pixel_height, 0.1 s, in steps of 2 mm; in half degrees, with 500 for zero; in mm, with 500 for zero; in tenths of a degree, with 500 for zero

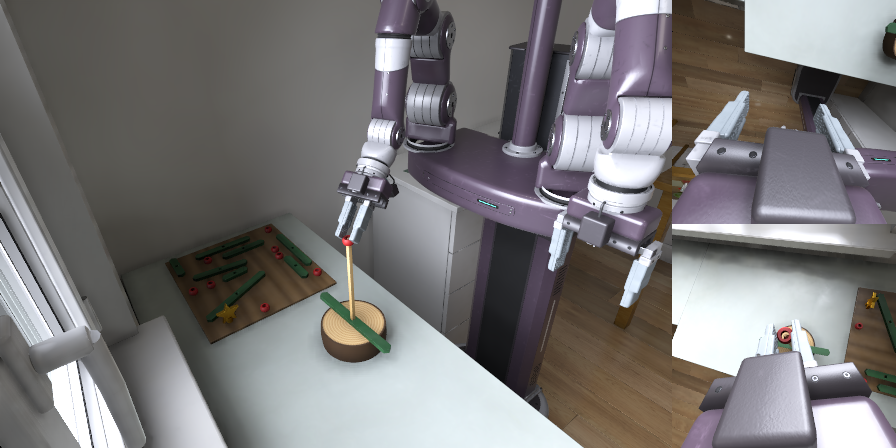R -4 462 715, -40 70 -60, -83 0 55, 23. L 343 408 485, 0 100 0, -58 0 82, 94. Base. Camera 1529, -3 52 85, 100 6 0

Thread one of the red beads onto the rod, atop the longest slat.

R348241524500500500491 L591276560 B500500500
